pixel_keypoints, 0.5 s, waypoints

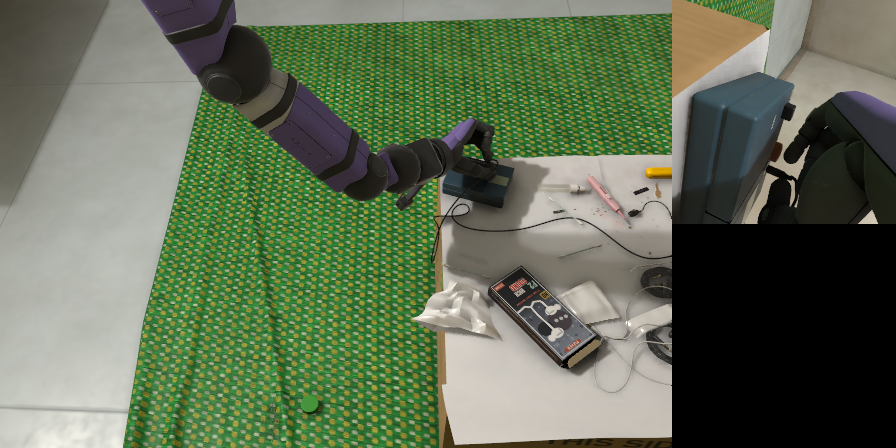R 284 -111 1151, 93 27 26, 5 -78 63, 4, tips 17 32 104, 18 64 105, 6 39 91, -8 32 78, -18 33 70. Base. Camera 1224, -9 -60 -79

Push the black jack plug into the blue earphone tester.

R597377501657414503655402500t500500500i500499500m500498496r500500499l500500500 B500500500
